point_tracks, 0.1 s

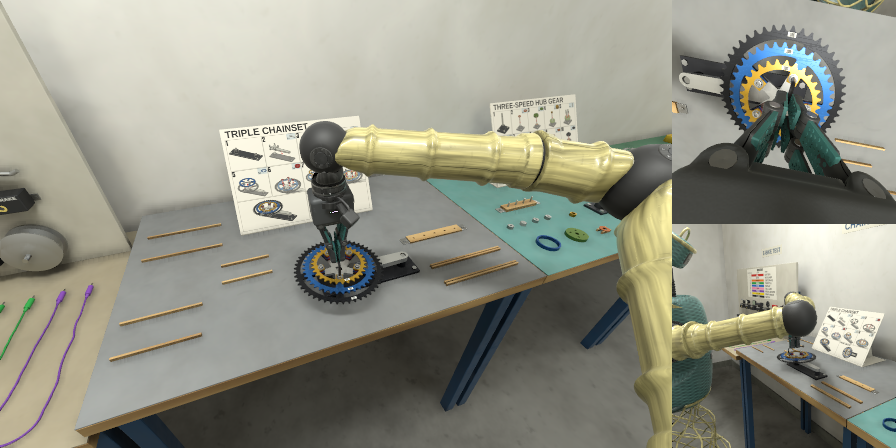R -1 54 635, 7 79 61, -97 19 -13, 4. Base. Camera 1384, 0 -81 -59
0: (329.7, 201.7, 0.562)
1: (339.8, 246.9, 0.636)
2: (328.8, 249.1, 0.633)
base: (0.000, 0.000, 0.000)

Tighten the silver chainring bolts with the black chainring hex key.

0: (329.8, 200.3, 0.560)
1: (339.0, 245.9, 0.634)
2: (330.0, 247.8, 0.632)
